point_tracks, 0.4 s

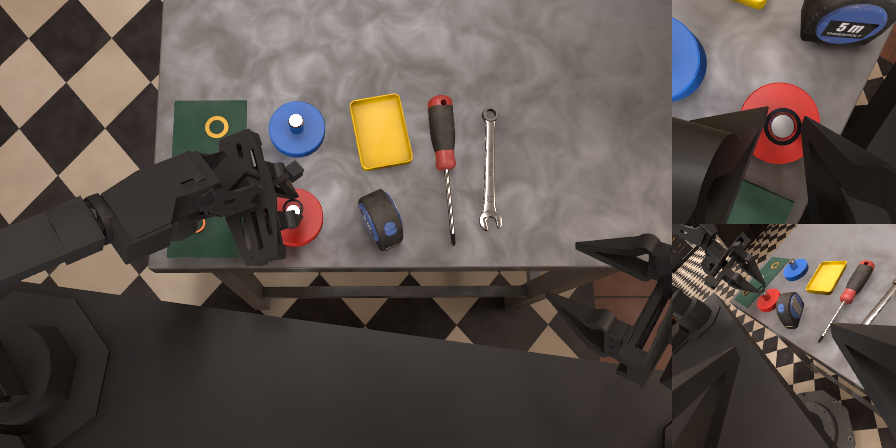R 241 52 694, -76 -31 58, 59 -70 40, 66. L -56 -21 844, 39 10 91, 23 95 -21, 25. Camera 881, 0 -22 -98
0: (696.3, 320.1, 0.625)
1: (551.9, 305.9, 0.677)
2: (589.8, 244.3, 0.712)
10: (239.9, 192.4, 0.735)
11: (294.1, 223.4, 0.840)
12: (286.1, 189.2, 0.849)

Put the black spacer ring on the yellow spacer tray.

0: (696.3, 320.2, 0.625)
1: (551.9, 305.9, 0.677)
2: (589.8, 244.4, 0.712)
10: (238.8, 190.2, 0.727)
11: (293.4, 220.0, 0.832)
12: (286.0, 188.4, 0.840)
